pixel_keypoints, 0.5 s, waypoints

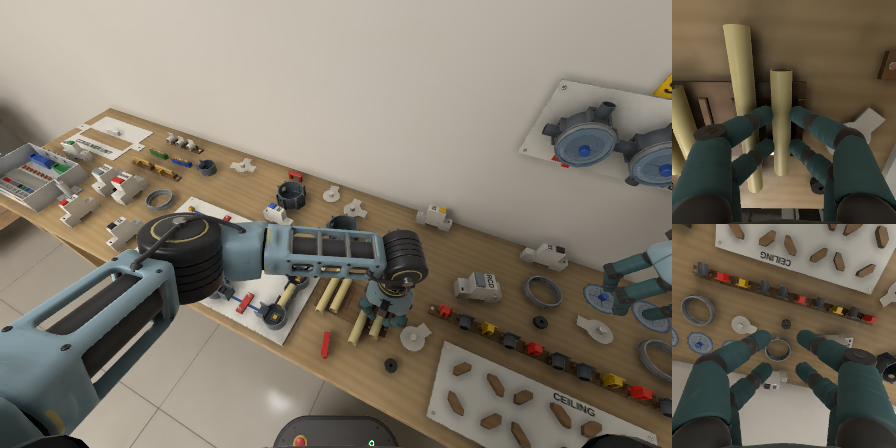R 436 110 423, 0 62 79, -99 -13 10, 23, tips 19 -19 131, 19 20 131, -19 20 131, -19 -20 131. L 102 187 615, 0 61 79, 90 34 -26, 13, tips 19 12 130, 19 -17 131, -19 -17 130, -19 13 130. Base. Head 0 52. Camera 1475, 0 -61 -79

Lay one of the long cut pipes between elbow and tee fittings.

R868546503811615501775607503t500501500i500500500m500500500r500500499 L555564388550612408541606403t500493497i500513496m500512496r500488496 B500500500
